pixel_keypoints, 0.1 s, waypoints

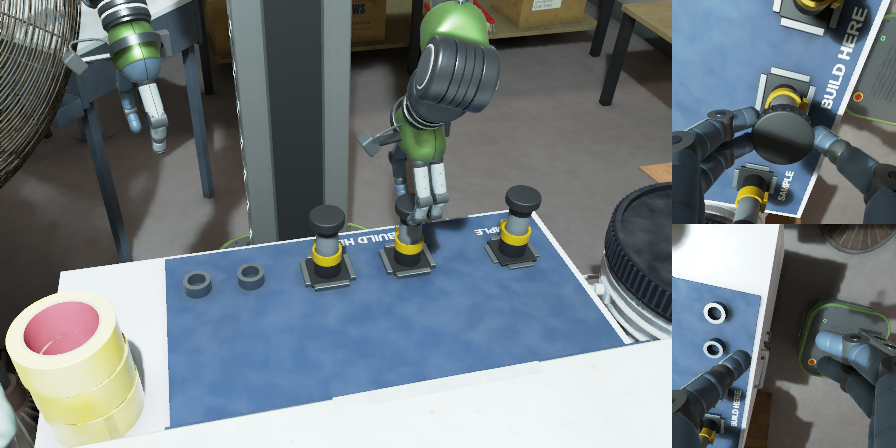R -252 -126 901, 0 78 62, -50 -54 68, 51, tips 0 -35 145, 12 33 146, -12 34 147. L 105 -29 916, -1 79 62, -35 -58 73, 39, tips 0 29 145, 12 -27 146, -12 -28 146. Base. Camera 663, 0 -78 -63

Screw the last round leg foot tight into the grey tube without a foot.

R298237500323377502308345498t500501500i500500500m500500500 L582355500574454497576483506t500489498i500508498m500509498 B500500500
